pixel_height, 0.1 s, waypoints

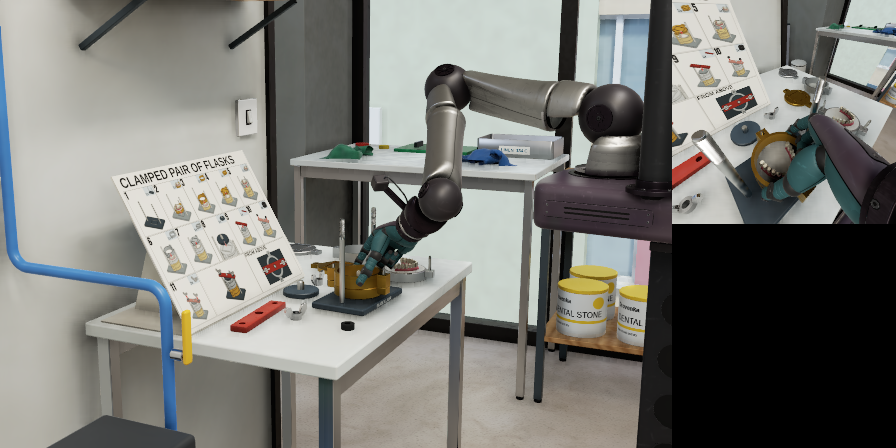R 44 422 1581, -57 82 -3, -7 -2 100, 60, tips 16 -5 125, 15 95 125, 6 45 63, -10 43 56, -22 42 51. Camera 482, 0 20 98, 100 0 0

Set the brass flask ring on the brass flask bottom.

R358271060500500500486t501500500i499500500m500500501r500499500l501500501
